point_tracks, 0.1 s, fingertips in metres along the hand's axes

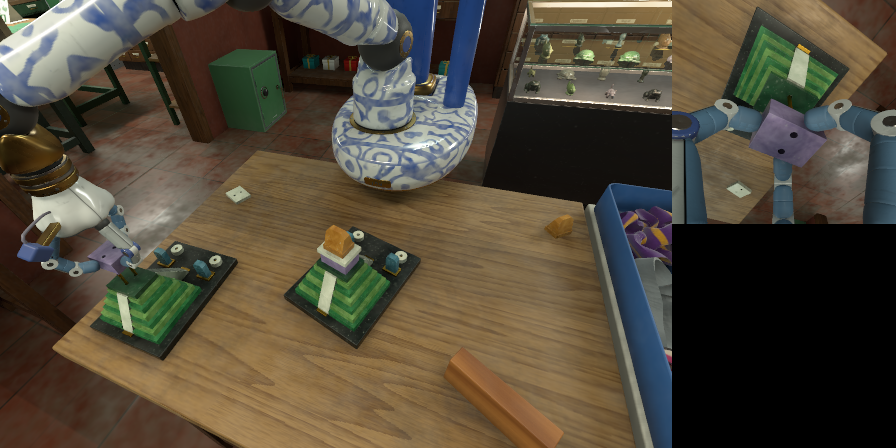R -351 56 508, 5 72 69, -93 -22 30, 41, tips 0 -29 133, 25 13 133, -25 13 132. Base. Camera 1318, -7 -72 -69
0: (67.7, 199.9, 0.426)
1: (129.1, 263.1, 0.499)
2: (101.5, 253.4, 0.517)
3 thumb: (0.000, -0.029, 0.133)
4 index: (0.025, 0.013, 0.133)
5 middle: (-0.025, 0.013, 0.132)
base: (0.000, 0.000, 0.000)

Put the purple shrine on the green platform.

0: (70.4, 203.0, 0.429)
1: (127.6, 263.9, 0.505)
2: (106.9, 256.7, 0.519)
3 thumb: (0.000, -0.026, 0.132)
4 index: (0.013, 0.010, 0.127)
5 middle: (-0.013, 0.011, 0.127)
